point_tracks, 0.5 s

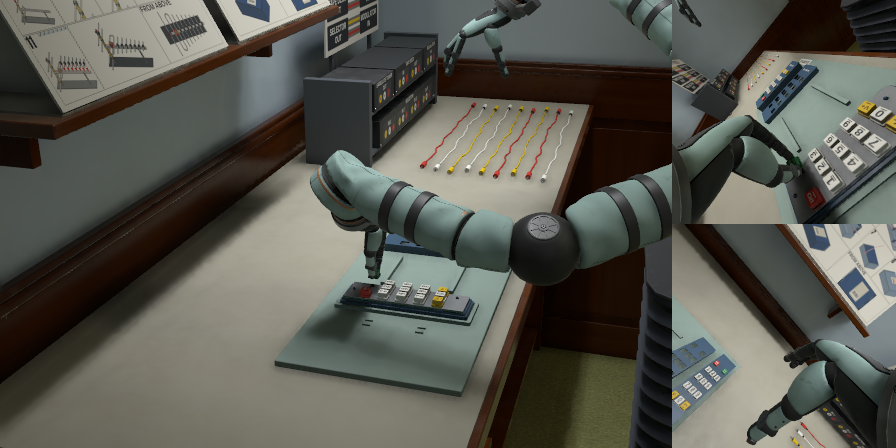R 250 -272 1586, 2 93 37, -95 -9 28, 81, tips 13 -10 103, 18 89 104, 3 90 105. L 60 67 1380, 4 91 41, -31 40 -86, 2, tips 13 -28 105, 13 -49 106, 6 -37 57. Base. Camera 1429, -2 -93 -37
0: (477.9, 1.3, 1.542)
1: (504.1, 71.3, 1.572)
2: (447.5, 69.1, 1.601)
3: (0.013, -0.010, 0.103)
4: (0.018, 0.089, 0.104)
5: (0.003, 0.090, 0.105)
10: (371.6, 194.6, 1.331)
11: (371.6, 269.6, 1.370)
12: (375.6, 263.2, 1.389)
13: (0.013, -0.028, 0.105)
14: (0.013, -0.049, 0.106)
15: (0.006, -0.037, 0.057)
base: (0.000, 0.000, 0.000)

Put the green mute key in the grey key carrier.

0: (478.4, 1.0, 1.542)
1: (504.5, 71.1, 1.571)
2: (447.9, 68.9, 1.600)
10: (370.3, 196.8, 1.332)
11: (370.1, 271.7, 1.371)
12: (373.7, 266.1, 1.388)
13: (0.014, -0.036, 0.103)
14: (0.014, -0.041, 0.104)
15: (0.006, -0.036, 0.056)
